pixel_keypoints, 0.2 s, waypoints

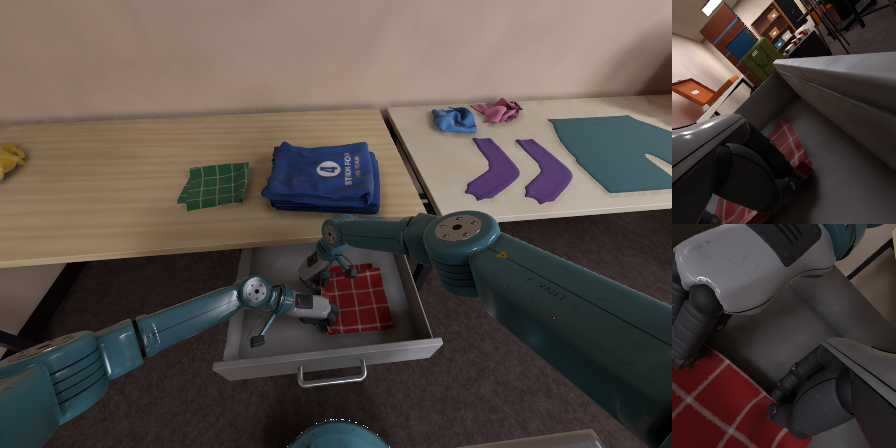R -42 172 723, 24 62 74, -97 23 11, 0, tips 16 42 123, 21 55 125, 5 55 124. L -30 252 653, 24 63 74, -97 23 12, 0, tips 16 -43 123, 18 -58 125, 4 -56 124. Base. Head -6 49. Camera 1329, 0 -66 -75

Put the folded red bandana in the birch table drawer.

R471555496487587497480589497t499499500i500500499m500504500 L472616496483645496490643497t500502499i502502498m500496500 B500500500
